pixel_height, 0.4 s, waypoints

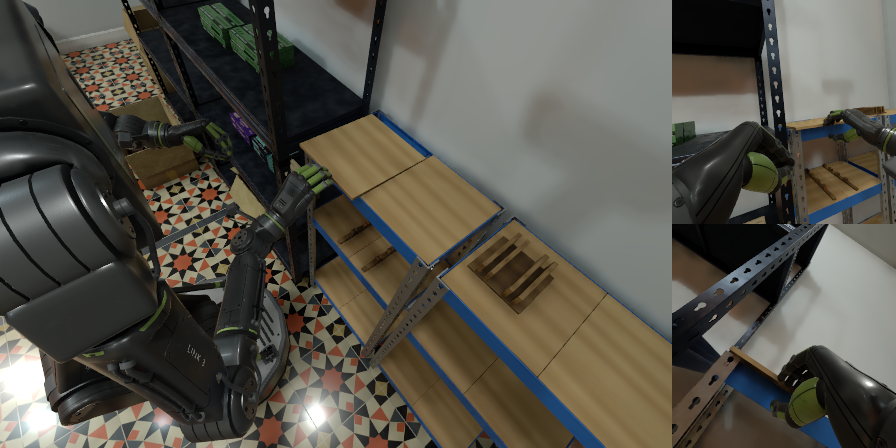R -14 535 491, 64 35 69, 24 -94 25, 27, tips 15 26 124, 21 68 125, 4 67 125, -12 68 121, -28 70 109. L -248 542 569, 76 59 -27, -64 61 -47, 0, tips 15 -42 123, 22 -51 125, 4 -49 125, -12 -51 122, -28 -53 110. Base. Camera 828, 4 83 56, 100 -5 0

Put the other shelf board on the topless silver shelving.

R326174292500500500501t500499500m500500500r499501501l500499500 L224154287500500500500t501498499i499503499m500501500r500499500 B500500500
